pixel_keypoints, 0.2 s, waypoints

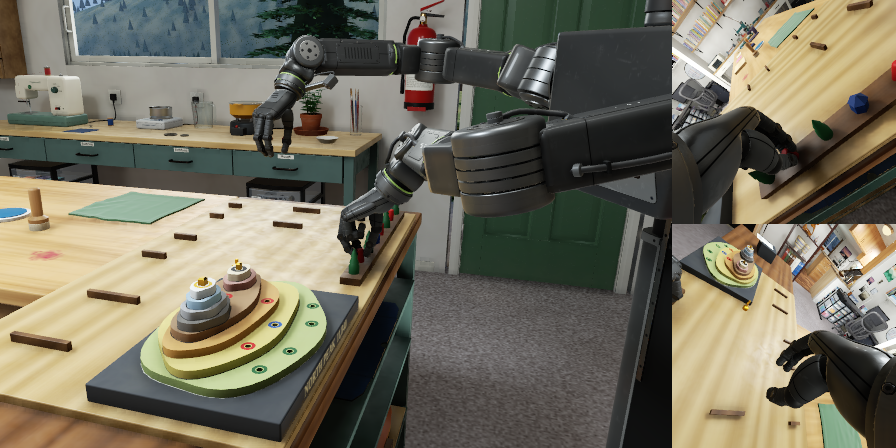R -118 -148 1090, -1 96 30, -64 22 -73, 31, tips 13 18 105, 20 61 106, 5 61 106, -8 34 55, -18 33 50. L 43 44 940, -2 95 30, 96 10 -26, 4, tips 13 -30 105, 20 -43 105, 5 -49 106, -8 -34 52, -17 -33 47. Base. Camera 366, 1 -96 -30

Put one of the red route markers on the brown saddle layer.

R439295500450385502430390498t500500500m500501500r500500499l500500500 L527427497530530498519529496t500493498i500501500m500503498r500500499l500499499 B500500500
